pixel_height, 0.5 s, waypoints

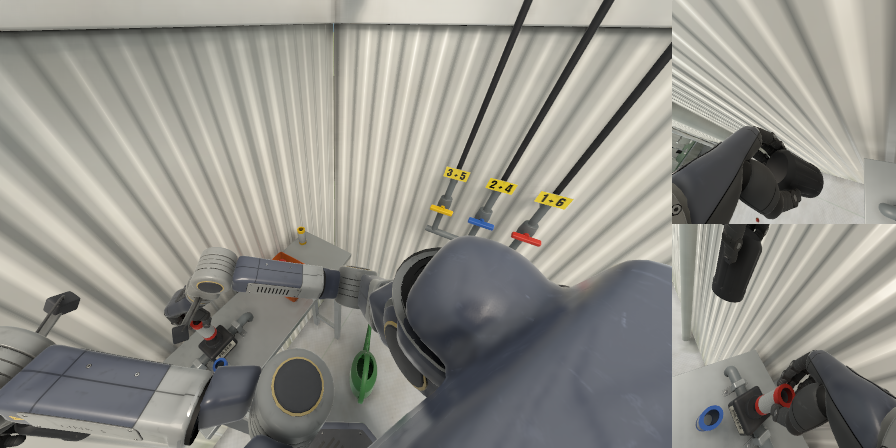R -337 553 240, 0 100 0, -100 0 5, 24, tips 15 28 124, 21 66 125, 4 69 125, -12 61 122, -28 64 109. L -458 466 59, 0 100 0, 99 0 16, 47, tips 15 -16 124, 21 -79 125, 4 -78 125, -13 -71 121, -28 -74 109. Base. Camera 722, 0 68 74, 100 0 0

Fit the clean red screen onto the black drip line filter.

R198324165500500500485t501519494i499489497m500493498r500500500l500501500 L048412256500500500485t502469492i500519496m501511497l500500500
